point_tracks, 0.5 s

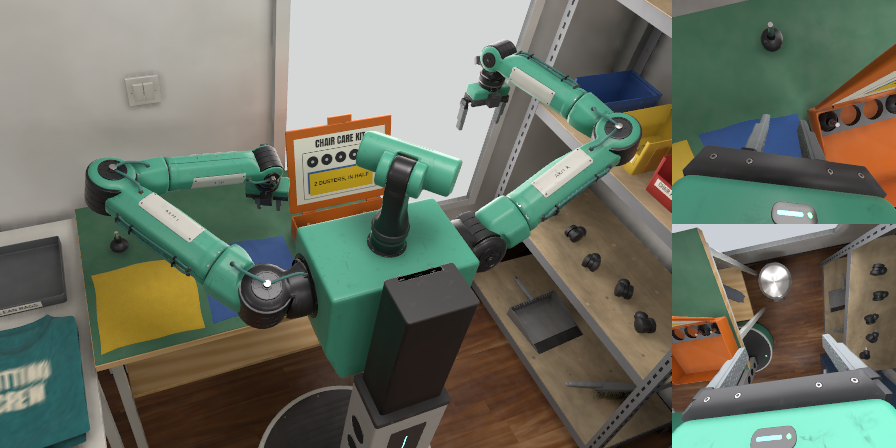R 403 -290 1703, -9 70 71, 92 -21 32, 110. L -184 -52 1650, -7 45 89, 100 9 3, 41. Base. Camera 2137, 9 -70 -71
0: (488.5, 84.3, 1.618)
1: (457.4, 124.3, 1.682)
2: (496.3, 117.2, 1.724)
10: (266.4, 181.9, 1.543)
11: (279.2, 205.1, 1.651)
12: (256.8, 203.0, 1.650)
base: (0.000, 0.000, 0.000)

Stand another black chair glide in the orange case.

0: (488.4, 84.3, 1.618)
1: (457.3, 124.3, 1.683)
2: (496.2, 117.2, 1.724)
10: (250.5, 157.2, 1.605)
11: (265.1, 182.1, 1.711)
12: (242.8, 178.8, 1.713)
